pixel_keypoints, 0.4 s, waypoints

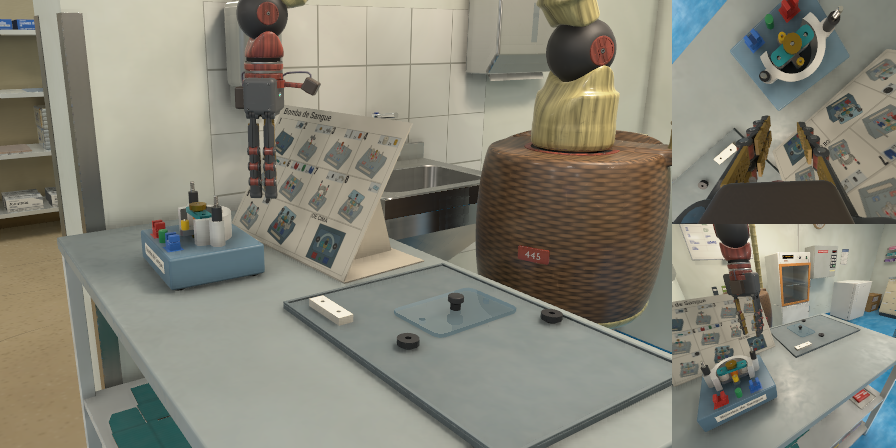R -120 -72 1092, 0 96 28, 10 -28 95, 42. Camera 401, 0 -96 -28

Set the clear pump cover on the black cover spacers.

R504374433495491436512477433
